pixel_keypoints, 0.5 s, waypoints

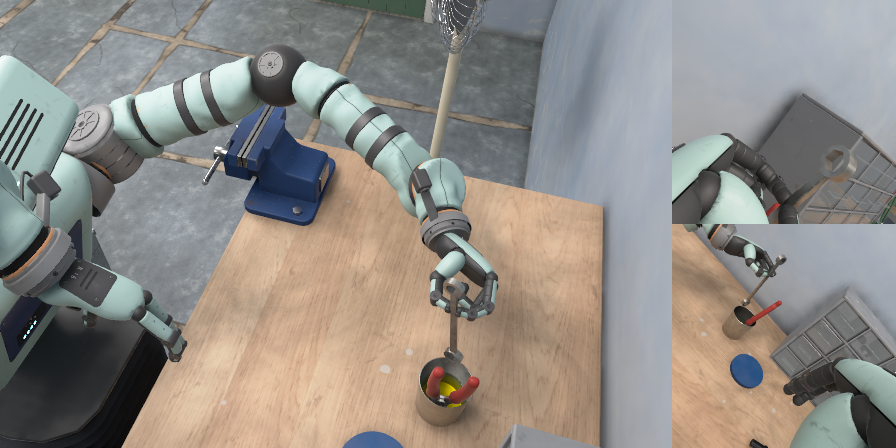R -208 111 614, -2 64 77, 96 23 -16, 81, tips 13 -10 103, 18 89 104, 3 90 105. L 135 108 696, -46 74 -49, -89 -35 30, 0, tips 14 -31 89, 16 -45 91, 5 -37 53. Camera 813, 2 -64 -77

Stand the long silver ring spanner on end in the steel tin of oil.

R265558500 L653536505620645486638654490t504485492i503515490m500500500
